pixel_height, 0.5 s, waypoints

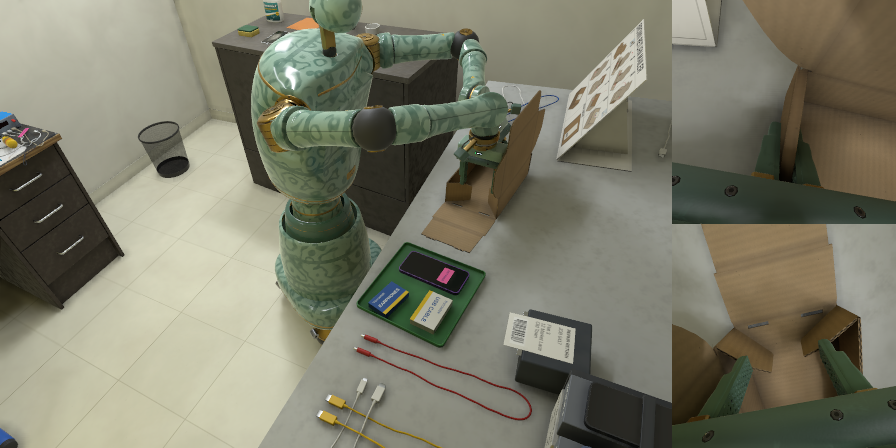R 288 738 943, 1 100 0, -80 0 59, 72. L 415 784 1090, 48 80 -36, -60 1 -80, 9. Base. Camera 814, -7 66 75, 99 11 0

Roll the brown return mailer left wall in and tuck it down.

R477186066501499502501 L509164018502500498515 B500500499
